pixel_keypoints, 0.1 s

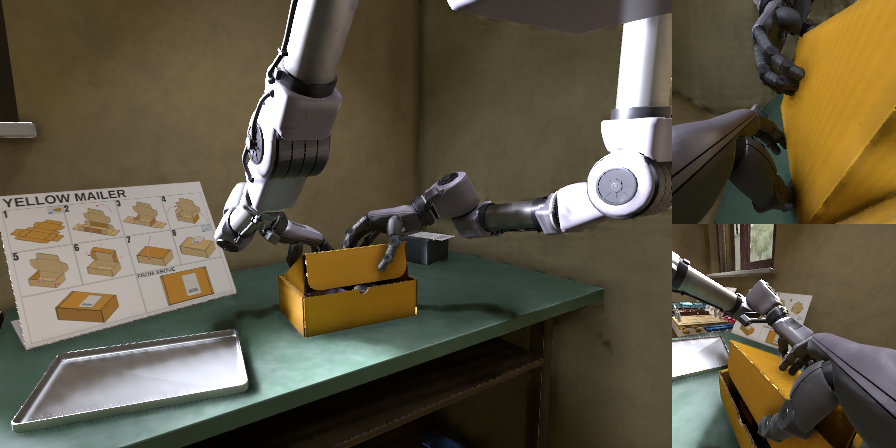R 57 67 880, -47 87 -18, -81 -34 48, 68, tips 18 4 124, 24 85 126, 5 89 125, -14 88 121, -35 80 110. L -51 110 974, 13 90 42, -86 31 -40, 54, tips 14 -12 124, 24 -81 125, 5 -81 125, -14 -81 122, -35 -82 110. Base. Camera 1109, -3 -99 -17

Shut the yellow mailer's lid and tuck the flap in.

R554477494545567501513547490t496505500i500500500m500496500r500499501l500500500 L467500500461581500490564500t501500500i500500500m500500500r500500500l500500500 B500500500
